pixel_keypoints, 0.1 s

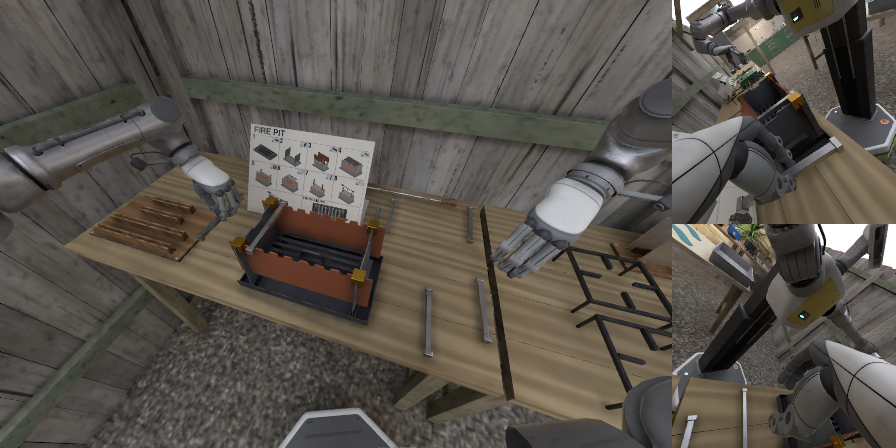R 323 65 430, -22 66 71, -75 35 -56, 42, tips 14 22 134, 25 80 135, 7 79 135, -11 81 132. L -305 -29 646, -2 72 69, -93 -26 25, 6, tips 16 -37 134, 27 -59 136, 7 -60 135, -12 -60 132. Base. Camera 603, 0 -69 -72

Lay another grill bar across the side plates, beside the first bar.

R740484500683541503671566496t500500500i499500500m500500500r500499500 L368398427383462435389464437t503473489i496515493m499505498r500504498 B500500500
